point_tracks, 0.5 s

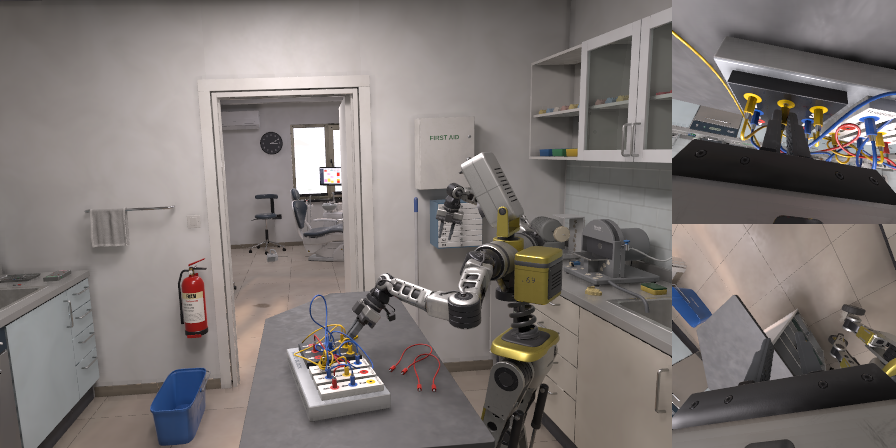R 484 54 2124, -14 94 31, 94 23 -25, 32. L 39 359 1514, -60 80 0, 18 14 -97, 9. Base. Camera 679, -4 -99 -15
0: (449.9, 209.6, 2.087)
1: (438.2, 233.9, 2.131)
2: (449.8, 236.6, 2.118)
10: (370.3, 306.2, 1.514)
11: (348.4, 338.2, 1.500)
12: (346.5, 334.8, 1.528)
base: (0.000, 0.000, 0.000)

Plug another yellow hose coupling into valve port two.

0: (449.7, 209.6, 2.087)
1: (438.0, 233.9, 2.130)
2: (449.6, 236.6, 2.118)
10: (369.8, 308.7, 1.515)
11: (348.2, 340.5, 1.506)
12: (346.9, 338.1, 1.525)
